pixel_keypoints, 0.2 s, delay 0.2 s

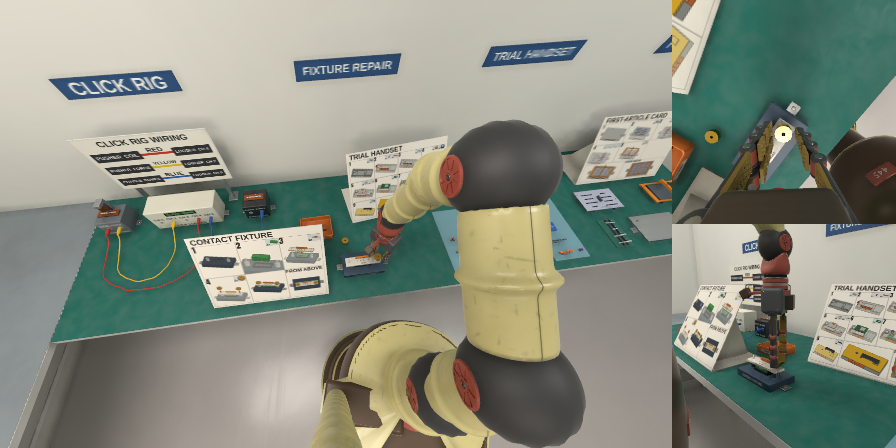R 159 116 926, 0 51 86, 71 61 -36, 36. Base. Camera 939, 0 -50 -87

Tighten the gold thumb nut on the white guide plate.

R547523500534546488549544513 B500500500
